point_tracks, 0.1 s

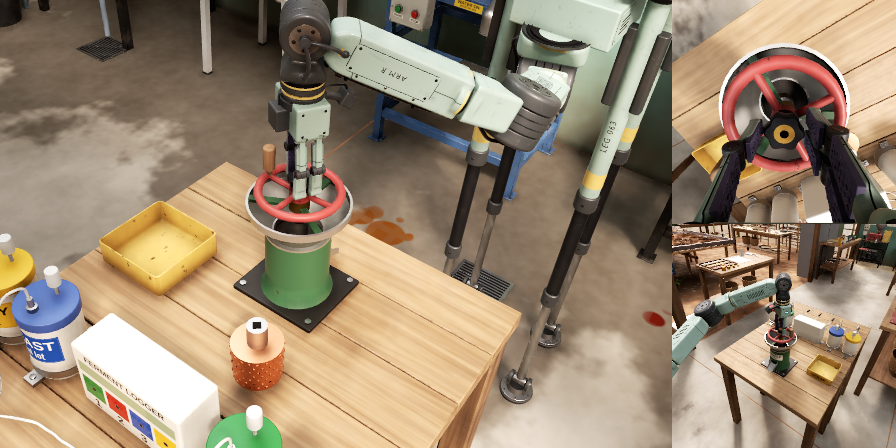R -56 -75 1075, -6 75 66, 43 62 -66, 46. Base. Camera 902, 6 -75 -66
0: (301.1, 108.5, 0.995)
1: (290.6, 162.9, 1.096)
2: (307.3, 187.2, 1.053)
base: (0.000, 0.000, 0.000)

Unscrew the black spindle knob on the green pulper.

0: (301.2, 108.4, 0.995)
1: (293.7, 170.6, 1.082)
2: (304.0, 178.9, 1.067)
